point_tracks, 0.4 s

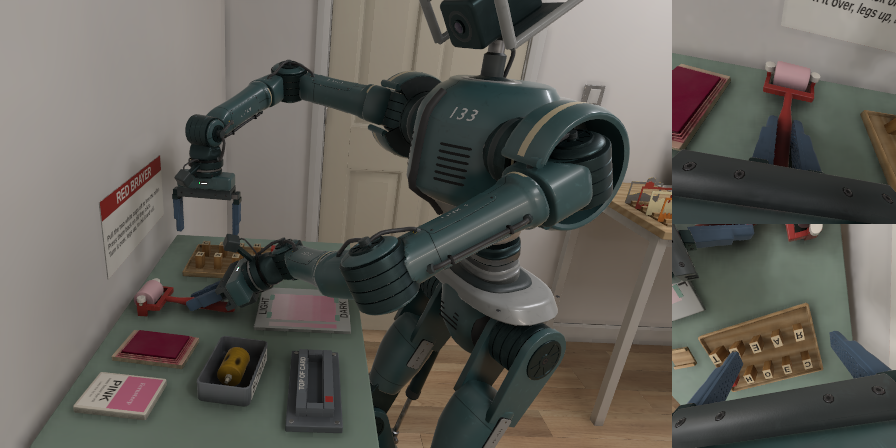R -277 7 1047, -7 93 37, -100 -8 1, 110. L -269 147 931, -90 39 19, 5 -36 93, 18. Base. Camera 520, 7 -93 -37
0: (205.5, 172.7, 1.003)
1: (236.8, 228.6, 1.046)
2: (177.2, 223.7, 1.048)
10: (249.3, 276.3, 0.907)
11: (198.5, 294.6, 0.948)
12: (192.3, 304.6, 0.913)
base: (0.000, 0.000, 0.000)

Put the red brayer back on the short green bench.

0: (205.5, 172.8, 1.003)
1: (236.9, 228.7, 1.046)
2: (177.3, 223.8, 1.048)
10: (249.2, 276.2, 0.907)
11: (200.4, 291.3, 0.961)
12: (190.0, 308.1, 0.901)
